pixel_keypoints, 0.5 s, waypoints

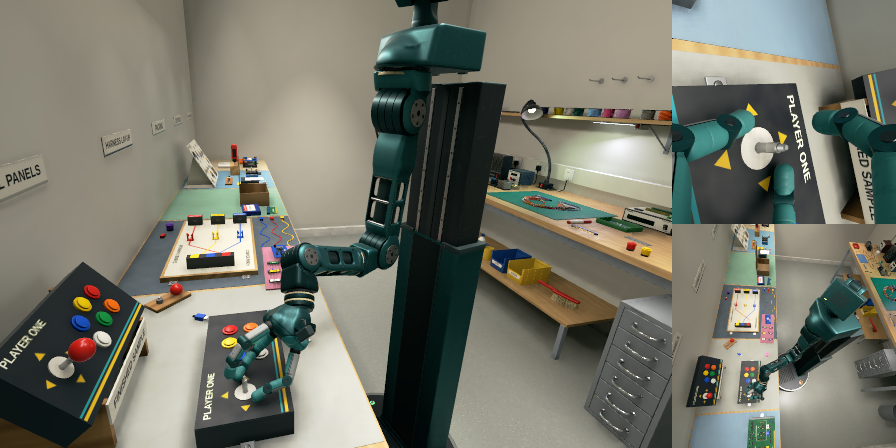R -164 275 621, -63 68 -37, -78 -57 27, 54, tips 0 -36 152, 30 18 152, -31 18 153. Base. Camera 553, 4 -94 -33

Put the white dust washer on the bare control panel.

R439605550406699559378648576t500492500i506504500m493504500 B500500500
